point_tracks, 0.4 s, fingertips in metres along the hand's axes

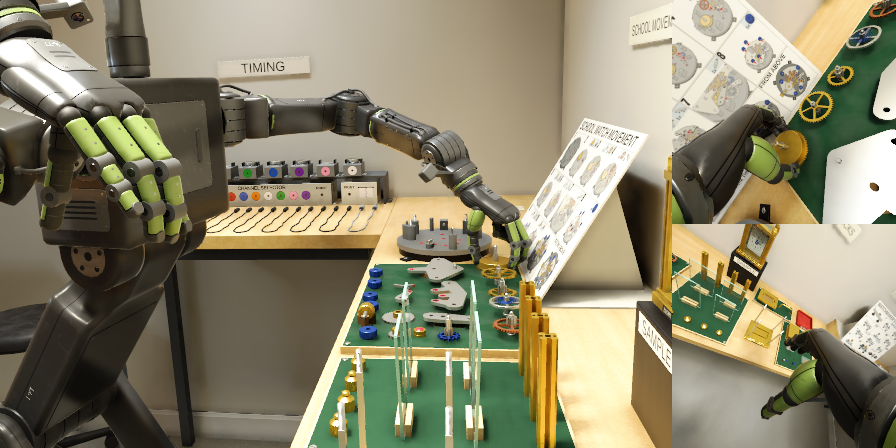R -172 -4 482, 5 98 22, 93 3 -36, 96, tips 15 -12 123, 21 106 124, 4 106 125, -13 107 122, -28 104 102. L 291 64 1146, 7 98 20, -81 -6 58, 51, tips 15 -13 124, 23 -79 126, 6 -80 126, -9 -40 59, -21 -40 53. Base. Camera 344, -5 -98 -21
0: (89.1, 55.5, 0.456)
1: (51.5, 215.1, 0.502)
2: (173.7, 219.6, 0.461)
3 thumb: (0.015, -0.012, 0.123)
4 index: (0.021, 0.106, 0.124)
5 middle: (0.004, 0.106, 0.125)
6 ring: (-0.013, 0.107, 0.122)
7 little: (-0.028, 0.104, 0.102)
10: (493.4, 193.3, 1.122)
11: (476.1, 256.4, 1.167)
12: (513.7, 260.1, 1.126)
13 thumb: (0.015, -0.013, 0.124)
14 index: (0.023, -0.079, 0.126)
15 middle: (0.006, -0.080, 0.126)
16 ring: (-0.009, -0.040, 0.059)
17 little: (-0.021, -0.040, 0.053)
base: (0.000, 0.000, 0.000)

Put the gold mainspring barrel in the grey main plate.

0: (88.6, 55.4, 0.456)
1: (51.2, 215.0, 0.502)
2: (173.3, 219.3, 0.461)
10: (493.5, 184.1, 1.119)
11: (480.0, 248.1, 1.159)
12: (509.8, 250.7, 1.127)
13 thumb: (0.016, -0.033, 0.121)
14 index: (0.023, -0.069, 0.125)
15 middle: (0.006, -0.069, 0.123)
16 ring: (-0.010, -0.041, 0.057)
17 little: (-0.021, -0.040, 0.052)
